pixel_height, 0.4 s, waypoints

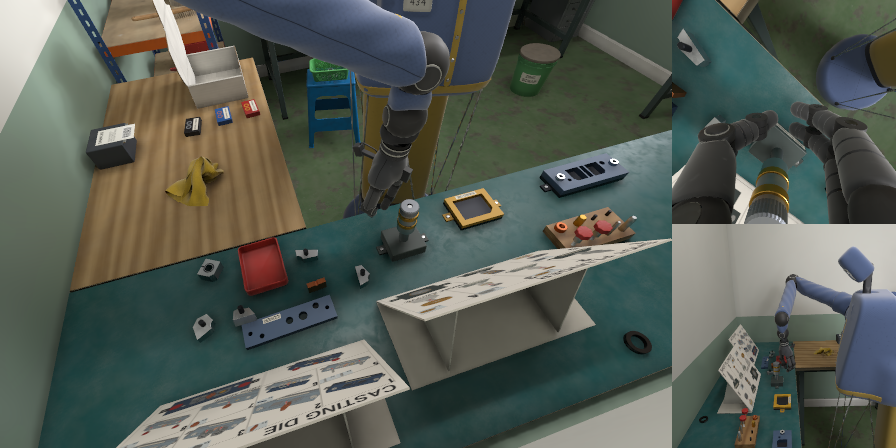R 69 629 529, -14 99 5, 56 4 83, 15, tips 0 -19 176, 15 18 178, -15 18 179. Base. Camera 721, -4 80 60, 100 5 0

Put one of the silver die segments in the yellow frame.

R346220093497449508501t500500501i500500500m500500500 B500500500
